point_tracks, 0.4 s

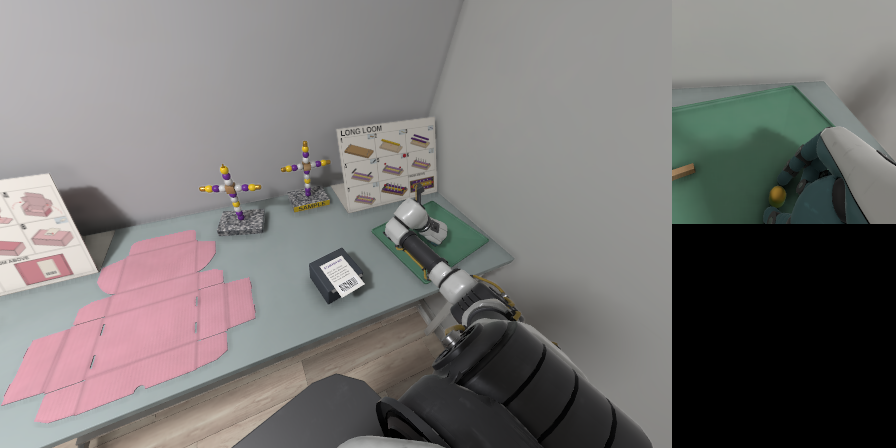R 340 38 845, 8 33 94, 97 19 -15, 13, tips 15 27 124, 15 67 125, 6 43 74, -10 40 66, -22 39 59. Base. Head -35 41. Camera 628, 4 -71 -70
0: (438.4, 222.6, 0.732)
1: (422.5, 232.3, 0.847)
2: (431.8, 234.1, 0.842)
3: (0.015, 0.027, 0.124)
4: (0.015, 0.067, 0.125)
5: (0.006, 0.043, 0.074)
6: (-0.010, 0.040, 0.066)
7: (-0.022, 0.039, 0.059)
base: (0.000, 0.000, 0.000)
head: (-0.619, 0.721)

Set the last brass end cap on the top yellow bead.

0: (438.7, 222.2, 0.732)
1: (423.4, 232.1, 0.847)
2: (431.4, 233.7, 0.843)
3: (0.015, 0.030, 0.125)
4: (0.015, 0.061, 0.126)
6: (-0.010, 0.041, 0.066)
7: (-0.021, 0.039, 0.059)
head: (-0.621, 0.722)
